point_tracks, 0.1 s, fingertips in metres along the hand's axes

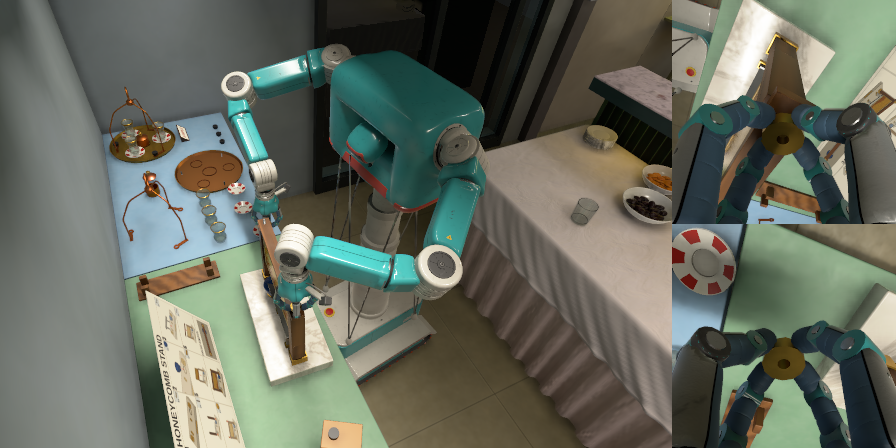R -224 0 1423, -5 70 71, -1 71 -70, 19, tips 0 -16 122, 16 0 123, 0 17 122, -17 0 122. L -94 194 1020, -5 70 71, 10 72 -69, 20, tips 0 16 123, 17 0 122, 0 -17 123, -16 0 122. Base. Camera 1160, 4 -70 -71
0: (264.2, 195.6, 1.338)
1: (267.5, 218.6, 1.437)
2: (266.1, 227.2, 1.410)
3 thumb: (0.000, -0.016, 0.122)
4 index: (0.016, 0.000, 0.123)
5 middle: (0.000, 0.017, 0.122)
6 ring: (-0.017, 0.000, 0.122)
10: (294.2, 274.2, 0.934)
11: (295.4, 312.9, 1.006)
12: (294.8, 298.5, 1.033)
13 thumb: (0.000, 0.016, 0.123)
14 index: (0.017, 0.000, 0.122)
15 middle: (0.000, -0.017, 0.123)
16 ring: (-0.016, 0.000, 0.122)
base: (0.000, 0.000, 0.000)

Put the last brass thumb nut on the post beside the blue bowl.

0: (262.0, 184.1, 1.291)
1: (265.0, 210.2, 1.385)
2: (265.2, 215.6, 1.368)
3 thumb: (0.000, 0.014, 0.100)
4 index: (-0.025, 0.000, 0.086)
5 middle: (0.000, -0.024, 0.087)
6 ring: (0.020, 0.000, 0.091)
10: (294.2, 273.8, 0.933)
11: (295.3, 309.7, 1.010)
12: (294.9, 300.8, 1.027)
13 thumb: (0.000, -0.007, 0.108)
14 index: (-0.013, 0.000, 0.102)
15 middle: (-0.001, 0.016, 0.099)
16 ring: (0.012, -0.001, 0.103)
